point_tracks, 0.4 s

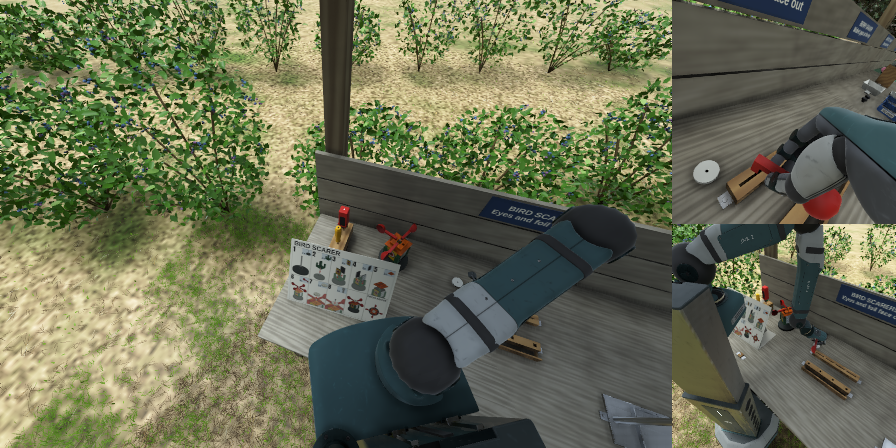R 542 263 903, -3 29 96, 100 -7 5, 7, tips 15 34 124, 21 57 125, 4 56 125. Base. Camera 1051, 0 -60 -80
0: (503.5, 293.6, 0.788)
1: (477.5, 294.3, 0.902)
2: (484.6, 293.7, 0.903)
3: (0.015, 0.034, 0.124)
4: (0.021, 0.057, 0.125)
5: (0.004, 0.056, 0.125)
base: (0.000, 0.000, 0.000)

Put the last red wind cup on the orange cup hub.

0: (476.2, 269.3, 0.818)
1: (453.1, 273.5, 0.930)
2: (457.6, 272.0, 0.933)
3: (0.016, 0.045, 0.120)
4: (0.020, 0.049, 0.123)
5: (0.004, 0.053, 0.124)
